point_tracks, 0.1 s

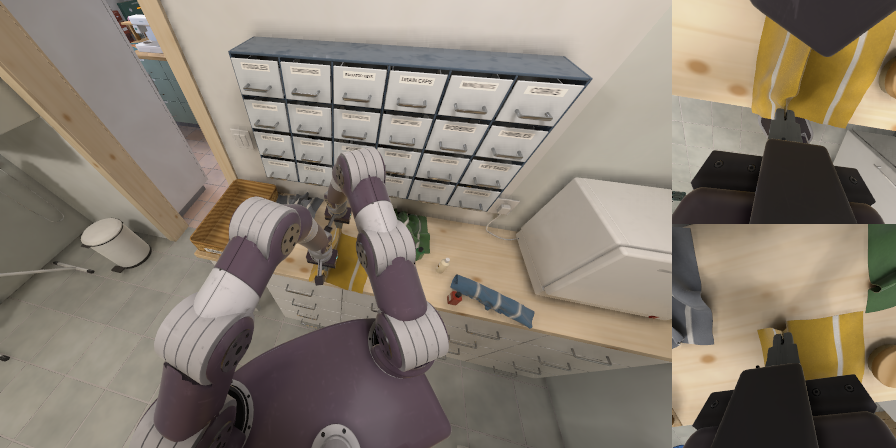R 15 1 936, 6 41 91, 97 19 -15, 2. L -40 153 815, 4 48 87, 97 18 -14, 2. Base. Head -20 52. Camera 828, 0 -62 -78
0: (336.9, 210.1, 0.826)
1: (336.0, 222.8, 0.937)
2: (341.2, 223.8, 0.934)
10: (320.8, 253.0, 0.711)
11: (326.9, 265.7, 0.814)
12: (320.9, 264.4, 0.817)
base: (0.000, 0.000, 0.000)
head: (-0.352, 0.899)

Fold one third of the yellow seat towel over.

0: (343.3, 210.0, 0.818)
1: (341.6, 222.9, 0.928)
2: (347.0, 223.9, 0.925)
10: (327.4, 253.2, 0.703)
11: (332.9, 266.1, 0.806)
12: (326.7, 264.8, 0.809)
